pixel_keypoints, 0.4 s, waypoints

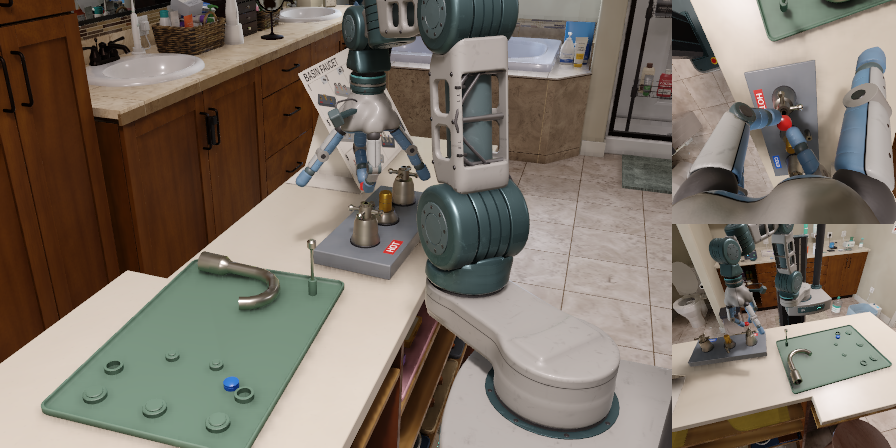R 53 -78 1176, 0 91 42, -19 -41 89, 16, tips 0 -18 157, 114 0 146, 0 18 156, -107 0 151. Base. Camera 589, -1 -90 -43

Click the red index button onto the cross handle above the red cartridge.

R530343503530444510528437498t500503498i500500499m500495498r500500500 B500500500
